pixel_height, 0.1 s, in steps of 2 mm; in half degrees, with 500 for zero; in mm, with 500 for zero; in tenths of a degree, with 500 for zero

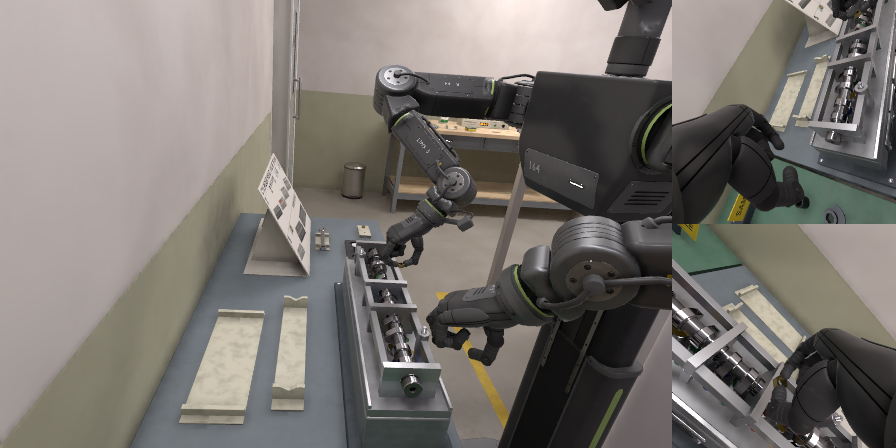R 166 393 712, 0 100 0, -99 0 -14, 3, tips 15 27 90, 16 48 92, 5 37 55, -8 35 50, -18 34 45. L 182 330 385, 0 100 0, 80 0 -60, 12, tips 14 -22 91, 14 -57 91, 5 -36 62, -8 -34 56, -18 -33 50. Base. Camera 1454, 3 40 92, 100 -8 0

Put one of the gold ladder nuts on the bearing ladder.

R414287530500493500497t499502499i500497498m500500501r500500500l500500500 L457351562500500500499t500500500i500500500m500500500r500500500l500500500 B500500500
